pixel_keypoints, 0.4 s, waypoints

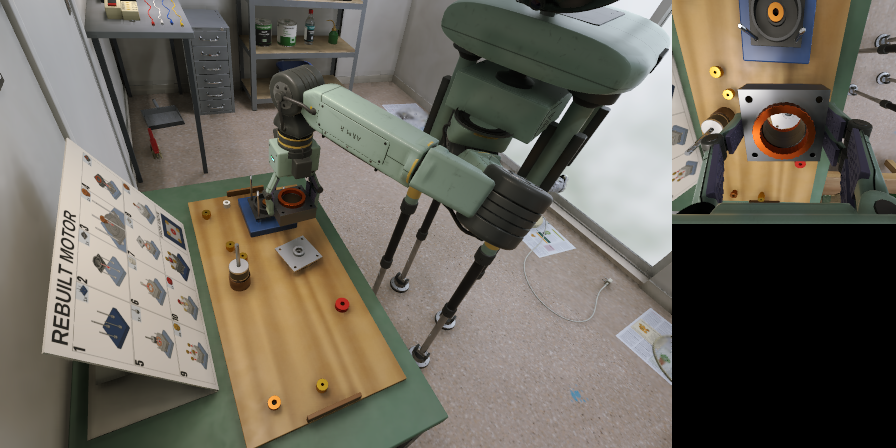R -95 -44 736, -13 71 69, 88 -23 41, 80. Base. Camera 646, 14 -71 -69

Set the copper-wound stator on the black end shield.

R434334555414413555452404544 B500500500
